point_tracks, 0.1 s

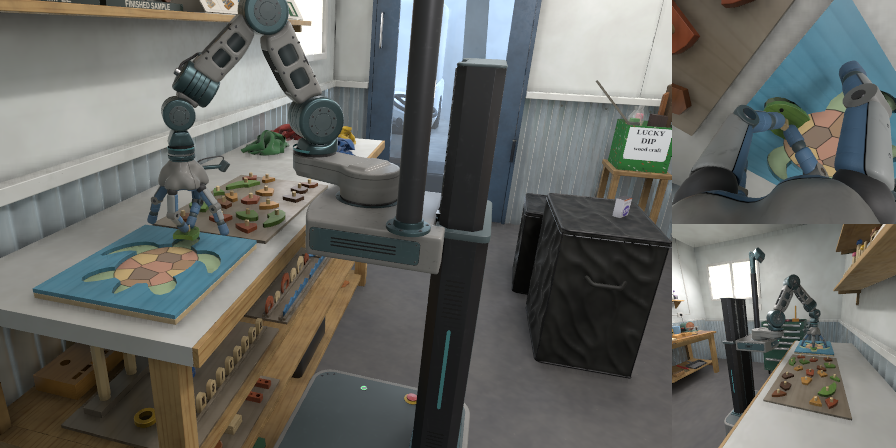R -355 0 1191, -3 93 36, -30 34 -89, 5, tips 0 -12 155, 98 0 155, 0 13 156, -98 0 155. Base. Camera 1309, 3 -93 -36
0: (182.3, 174.5, 1.147)
1: (189.2, 221.4, 1.202)
2: (183.3, 225.0, 1.180)
3: (0.000, -0.012, 0.155)
4: (0.098, 0.000, 0.155)
5: (0.000, 0.013, 0.156)
6: (-0.098, 0.000, 0.155)
base: (0.000, 0.000, 0.000)

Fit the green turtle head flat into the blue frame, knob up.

0: (182.8, 176.1, 1.149)
1: (189.1, 223.2, 1.201)
2: (184.3, 226.1, 1.183)
3: (0.000, 0.008, 0.143)
5: (0.000, -0.018, 0.134)
